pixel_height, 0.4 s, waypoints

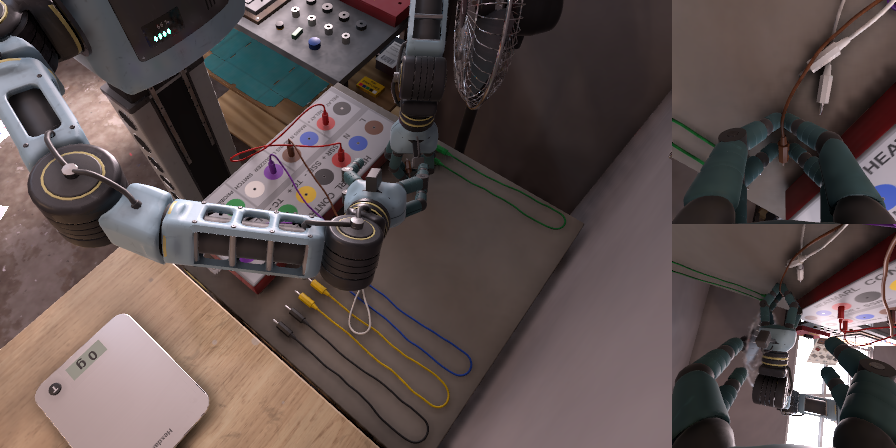R 60 583 408, 28 50 82, -96 15 24, 85, tips 19 -50 131, 19 50 131, -19 50 131, -19 -50 131. L 113 731 523, -1 99 -10, -100 0 4, 0, tips 18 3 132, 19 -8 133, -19 -12 131, -19 11 130. Base. Camera 751, -3 87 49, 100 4 0

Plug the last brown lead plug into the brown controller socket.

R388177169500500500499t500500500i500500501m500500500r500500500 L408150099474511497501t500487493i500520489m500517493r500484493 B500500500
